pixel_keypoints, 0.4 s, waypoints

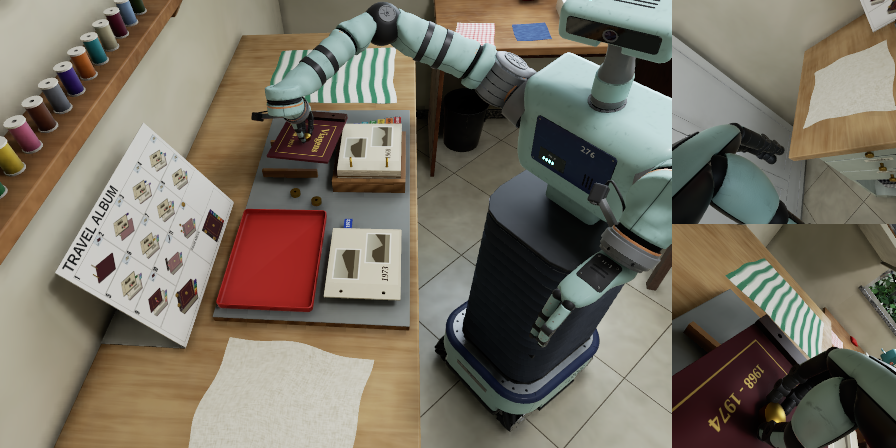R -78 -227 1215, 11 64 76, 24 -76 61, 15, tips 12 23 104, 20 50 105, 4 52 106. L 309 124 651, 8 66 75, 82 -47 32, 81, tips 13 10 103, 18 -89 104, 3 -90 105. Base. Camera 1798, -8 -66 -75

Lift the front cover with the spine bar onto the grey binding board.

R443337538451396539452389532t501520493i498490496m500489495 L752556500749606500699665500
